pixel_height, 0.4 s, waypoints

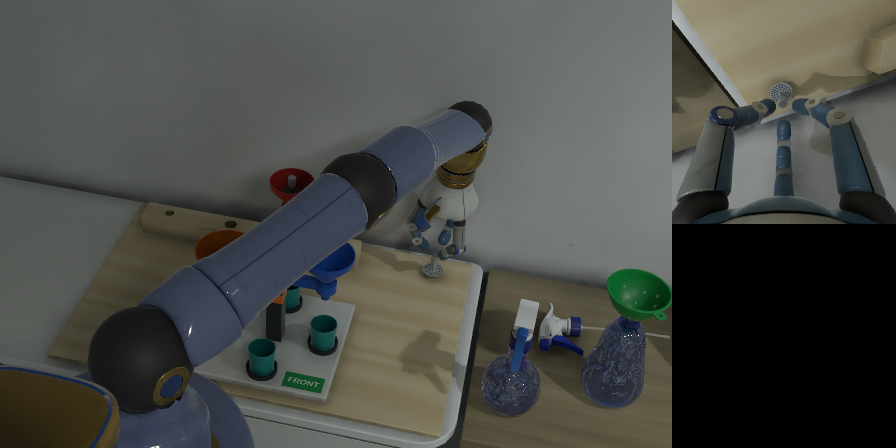R 222 1064 1306, -5 99 10, -45 -12 89, 23, tips 0 -19 146, 17 10 147, -17 10 147. Base. Camera 1140, 3 62 78, 100 -5 0

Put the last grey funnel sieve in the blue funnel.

R435251058501500499501i499500499m500500500 B500500500
